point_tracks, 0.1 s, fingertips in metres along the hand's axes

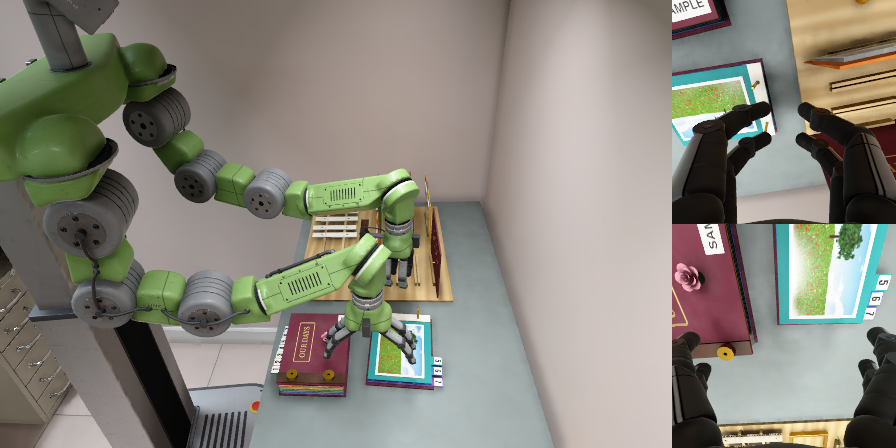R 71 270 998, 7 82 57, 99 2 -15, 126, tips 18 -88 137, 18 88 138, -18 88 138, -18 -88 138. L 155 130 1162, 9 80 59, 31 -58 75, 27, tips 18 21 147, 18 -22 146, -18 -21 146, -18 21 146. Base. Camera 904, -7 -82 -57
0: (367.1, 310.3, 0.930)
1: (334.6, 348.8, 1.009)
2: (403.8, 353.1, 0.987)
3 thumb: (0.018, -0.088, 0.137)
4 index: (0.018, 0.088, 0.138)
5 middle: (-0.018, 0.088, 0.138)
6 ring: (-0.018, -0.088, 0.138)
10: (397.2, 237.5, 1.092)
11: (400.0, 269.6, 1.180)
12: (396.1, 282.3, 1.145)
13 thumb: (0.018, 0.021, 0.147)
14 index: (0.018, -0.022, 0.146)
15 middle: (-0.018, -0.021, 0.146)
16 ring: (-0.018, 0.021, 0.146)
base: (0.000, 0.000, 0.000)

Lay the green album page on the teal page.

0: (376.9, 293.8, 0.966)
1: (345.1, 332.2, 1.046)
2: (412.0, 335.7, 1.023)
3 thumb: (0.018, -0.089, 0.137)
10: (394.3, 216.1, 1.101)
11: (398.1, 249.9, 1.187)
12: (391.5, 261.4, 1.154)
15 middle: (-0.018, -0.022, 0.147)
16 ring: (-0.018, 0.022, 0.147)
